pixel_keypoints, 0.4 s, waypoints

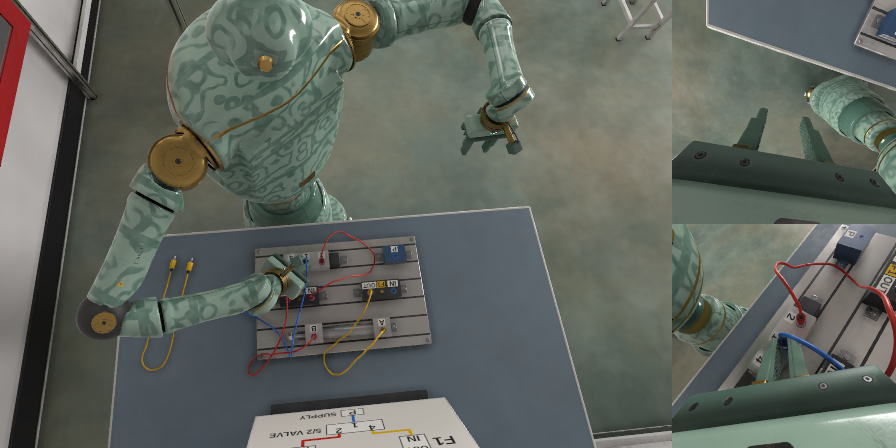R -86 105 1058, 42 -24 87, 77 61 -21, 12. L 355 -193 1015, -1 35 94, -99 14 -6, 46. Base. Camera 1904, 2 -34 -94

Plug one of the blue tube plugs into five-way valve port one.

R443582515464556513470563515 L655346500625388500649385500 B500500500
